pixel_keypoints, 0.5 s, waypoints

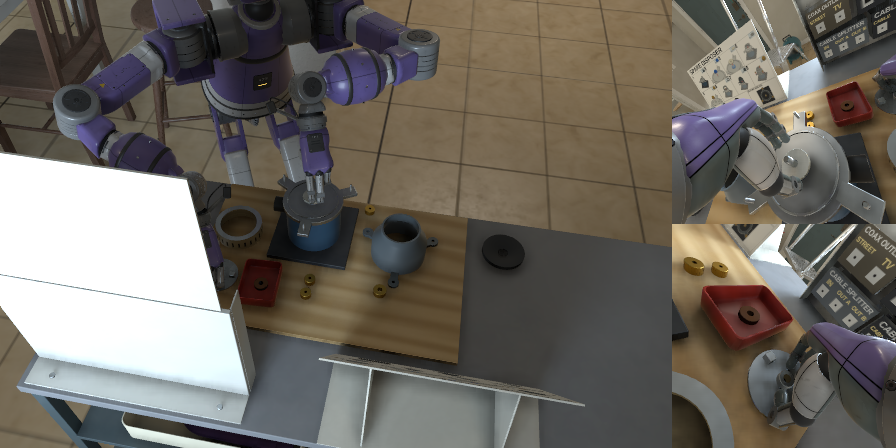R -275 121 1391, 0 65 76, 31 72 -62, 20, tips 17 23 106, 17 70 107, 6 44 74, -10 40 67. L -53 -83 1349, 0 64 77, -21 -75 63, 50, tips 15 -15 125, 24 -79 126, 7 -80 126, -10 -41 59. Base. Camera 1148, 1 -65 -76

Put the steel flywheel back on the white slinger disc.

R373528501380568499383585502t500502500i500499501m500500500r500500499 L475381497473424498480460495t500500500i500500500m499501499r500501507 B500500500
